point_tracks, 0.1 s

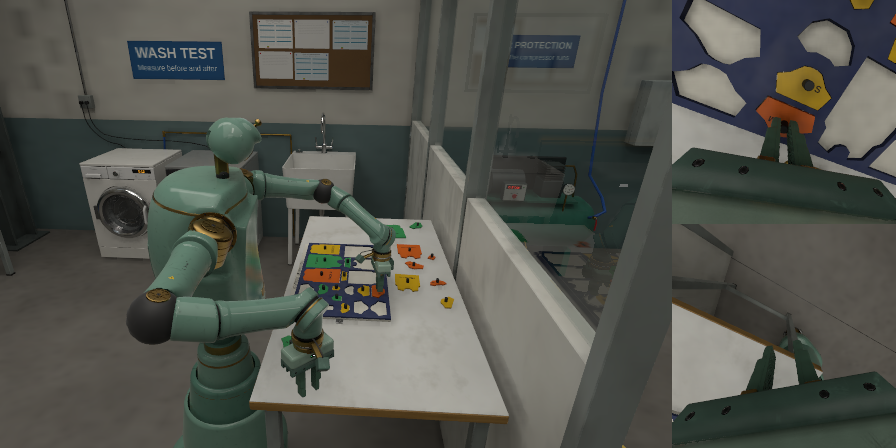R -62 370 934, -1 92 39, -79 23 -57, 26. L 160 233 1519, -1 92 39, -13 -39 91, 11. Base. Camera 827, 1 -92 -39
0: (306.8, 343.1, 0.888)
1: (315.8, 381.3, 0.947)
2: (299.1, 390.4, 0.921)
10: (380.1, 257.3, 1.473)
11: (377.4, 284.0, 1.533)
12: (379.3, 288.4, 1.505)
base: (0.000, 0.000, 0.000)

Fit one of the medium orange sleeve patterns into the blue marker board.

0: (306.7, 343.0, 0.888)
1: (315.8, 381.2, 0.948)
2: (299.0, 390.3, 0.922)
10: (379.9, 258.3, 1.474)
11: (377.5, 285.7, 1.530)
12: (378.8, 288.6, 1.511)
